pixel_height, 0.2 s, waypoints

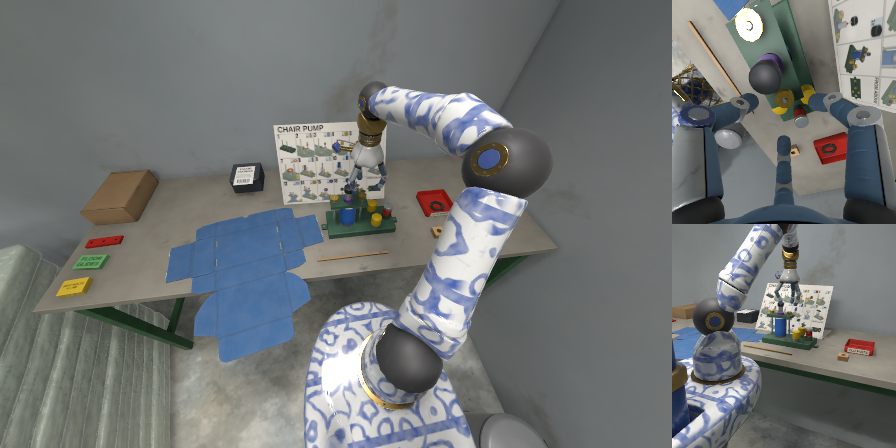R 88 474 540, 0 100 0, 72 0 70, 62, tips 0 -40 146, 33 19 147, -33 19 146. Base. Head -10 51. Camera 679, 0 78 62, 100 0 0

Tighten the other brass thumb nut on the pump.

R364175240500490500508t500497500i504502500m496502500 B500500500 E499499
